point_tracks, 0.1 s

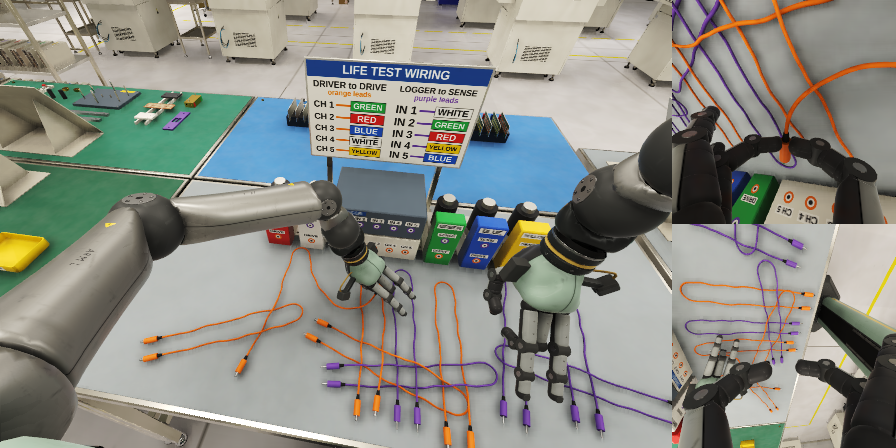R 248 152 461, -20 75 63, 3 64 -77, 23, tips 0 -21 129, 23 103 129, 0 20 131, -23 103 129. L 107 168 748, 42 67 61, -71 -17 68, 5, tips 0 14 129, 23 -78 145, 0 -9 130, -23 -78 145. Base. Head 9 46. Camera 706, 0 -69 -72
0: (548.2, 270.9, 0.386)
1: (491.6, 310.2, 0.478)
2: (504.0, 335.6, 0.444)
3: (0.000, -0.021, 0.129)
4: (0.023, 0.103, 0.129)
5: (0.000, 0.020, 0.131)
6: (-0.023, 0.103, 0.129)
10: (360.2, 262.0, 0.675)
11: (374.0, 289.2, 0.757)
12: (382.3, 292.6, 0.740)
13: (0.000, 0.014, 0.129)
14: (0.023, -0.078, 0.145)
15: (0.000, -0.009, 0.130)
16: (-0.023, -0.078, 0.145)
base: (0.000, 0.000, 0.000)
head: (0.150, 0.807)

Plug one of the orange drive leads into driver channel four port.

0: (547.9, 270.8, 0.386)
1: (491.4, 310.1, 0.478)
2: (503.9, 335.6, 0.444)
10: (365.3, 259.5, 0.690)
11: (379.5, 282.9, 0.777)
12: (386.8, 283.8, 0.766)
13: (0.000, -0.002, 0.119)
15: (0.000, 0.015, 0.112)
